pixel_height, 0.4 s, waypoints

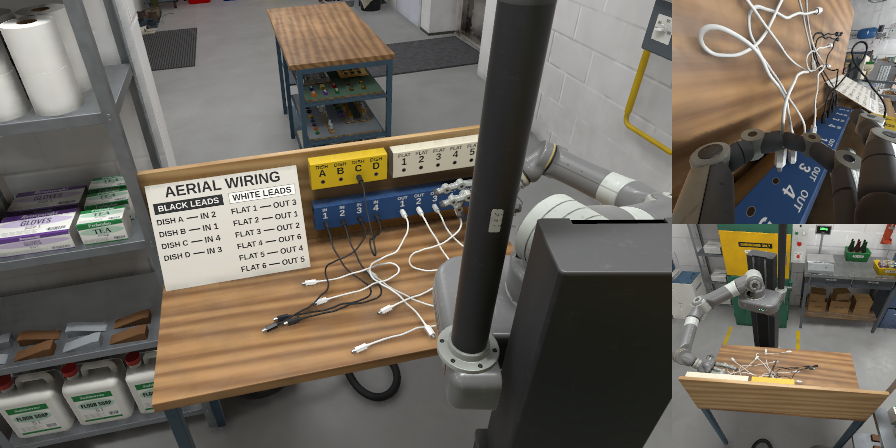R 316 850 1164, -80 59 -9, -59 -81 -6, 0, tips 0 -13 159, 30 94 176, 0 7 161, -30 95 176. Base. Camera 944, -3 59 80, 100 4 0

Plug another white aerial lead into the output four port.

R456214083500501498500t500514490m500478484 B500500500
